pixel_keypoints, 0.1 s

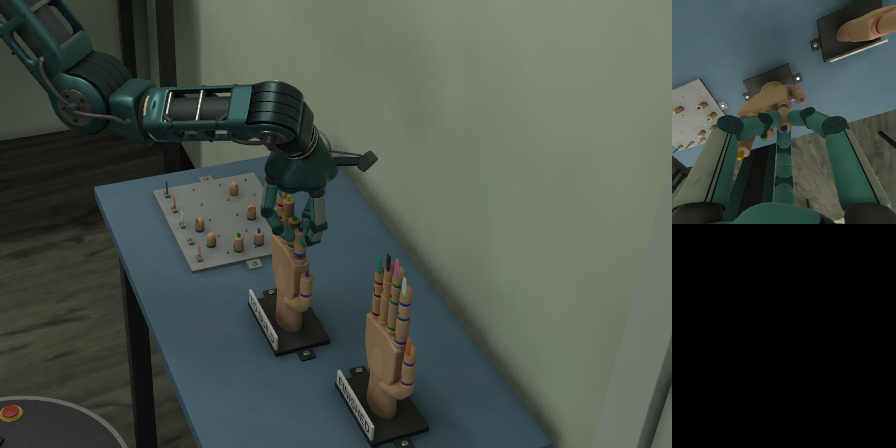R -50 12 1499, -3 82 58, -45 51 -73, 10, tips 0 -13 151, 12 7 151, -12 7 151. Base. Camera 1088, 5 -81 -58

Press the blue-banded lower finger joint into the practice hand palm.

R465416505474504513453539496t500535472i458476453m542476456 B500500500
